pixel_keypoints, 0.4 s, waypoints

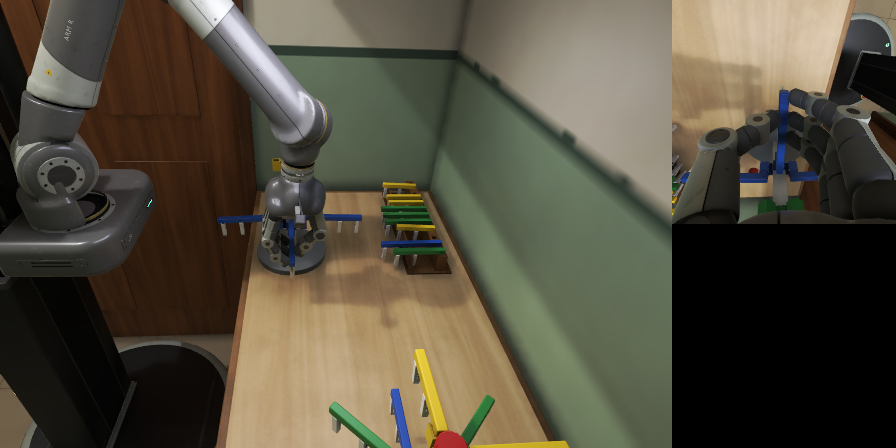R -92 49 857, -12 79 60, -99 -4 -16, 6, tips 0 -16 175, 30 13 179, 0 13 178, -30 13 178. Base. Camera 675, 4 -81 -58

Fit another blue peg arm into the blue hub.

R458462499463534500447533499t500496500i500504500m500504500r500504500 B500500500
